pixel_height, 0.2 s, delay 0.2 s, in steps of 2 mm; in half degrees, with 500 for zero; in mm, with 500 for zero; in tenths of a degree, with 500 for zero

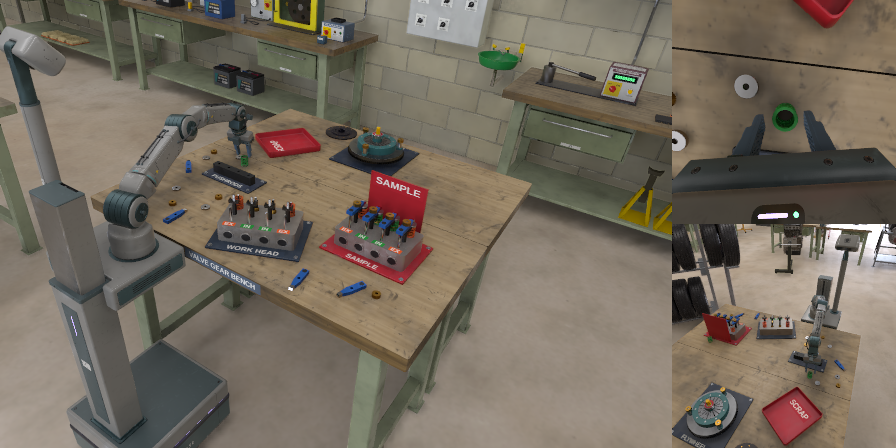R -361 1024 2109, 9 97 23, 93 0 -36, 48. Base. Camera 2050, 3 55 83, 100 -6 0

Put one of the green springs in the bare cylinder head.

R243156502 B500500500
